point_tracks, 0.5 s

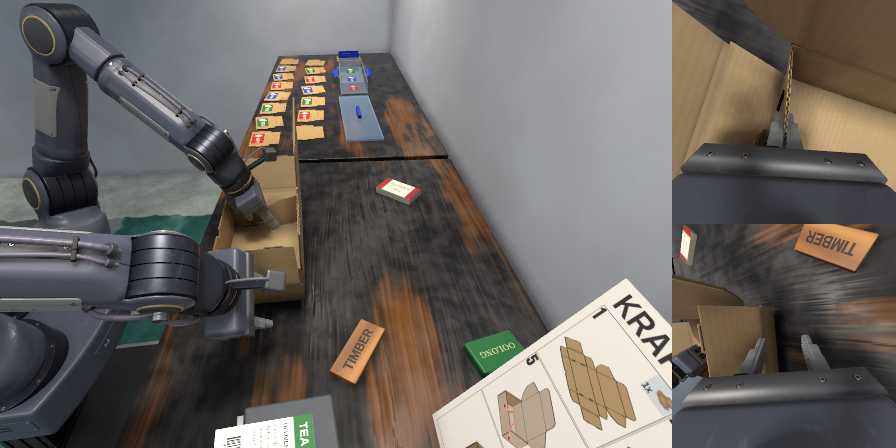R -114 125 570, 28 34 90, 10 92 -38, 50. L -146 -4 838, 42 62 67, 33 58 -74, 2. Base. Camera 1307, -2 -79 -61
0: (219.3, 289.6, 0.462)
1: (261.8, 281.1, 0.583)
2: (262.9, 325.9, 0.557)
10: (241.0, 185.6, 0.758)
11: (272.7, 224.1, 0.829)
12: (270.8, 218.6, 0.846)
base: (0.000, 0.000, 0.000)

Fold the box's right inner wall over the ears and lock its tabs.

0: (210.4, 246.6, 0.517)
1: (261.3, 244.3, 0.632)
2: (262.3, 283.9, 0.606)
10: (242.2, 189.1, 0.765)
11: (273.5, 226.8, 0.837)
12: (271.7, 221.7, 0.852)
